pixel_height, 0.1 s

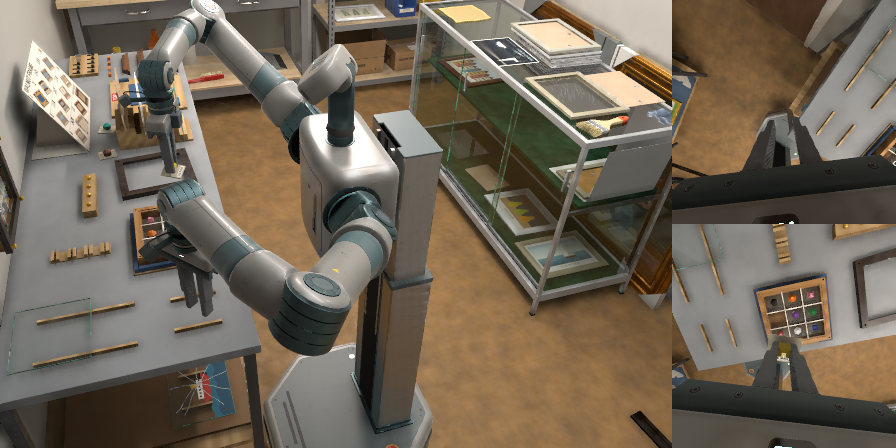R -420 908 1362, 0 100 -1, 4 1 100, 19. L -259 907 859, 0 100 0, -84 0 54, 31. Base. Camera 1190, 1 63 78, 100 -2 0

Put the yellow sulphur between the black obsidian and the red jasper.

R170169271500498499481 L199304283500500500500 B500500500
